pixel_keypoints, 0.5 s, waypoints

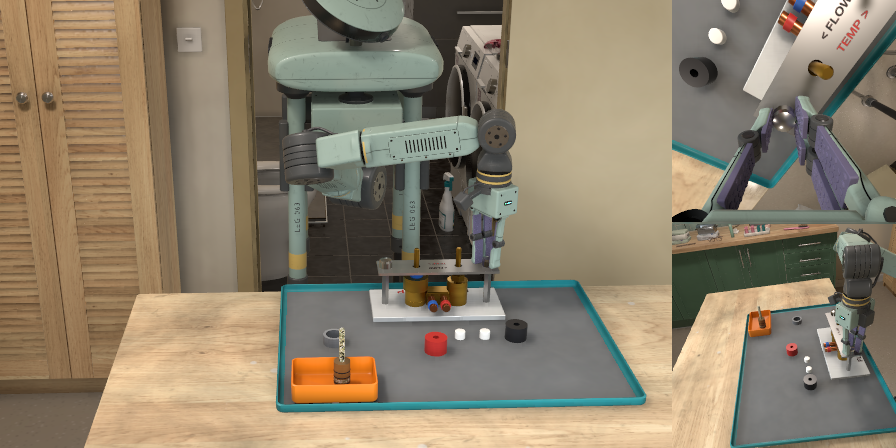R 290 60 1856, 0 92 38, -54 -32 78, 22. Base. Camera 879, 0 -92 -38

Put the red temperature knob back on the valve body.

R654457500661553497641537504 B500500500
